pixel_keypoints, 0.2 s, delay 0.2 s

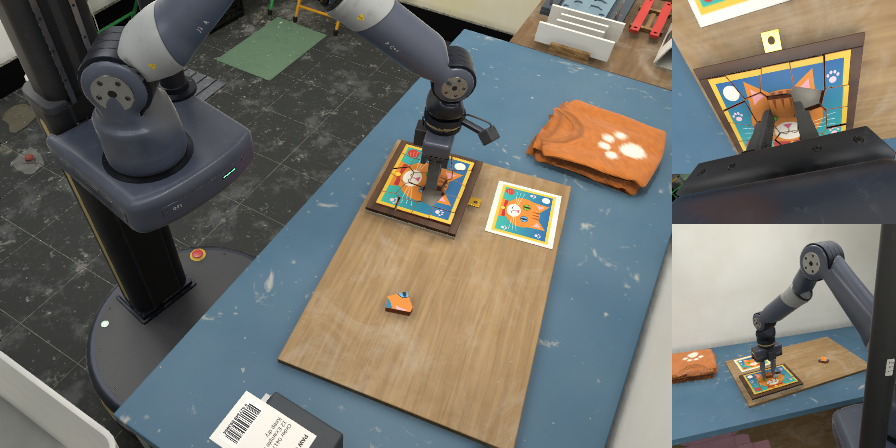R 185 -92 1076, 0 66 75, -30 72 -63, 32. Base. Camera 798, 0 -66 -75

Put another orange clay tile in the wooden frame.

R604356507598418504593442508 B500500500
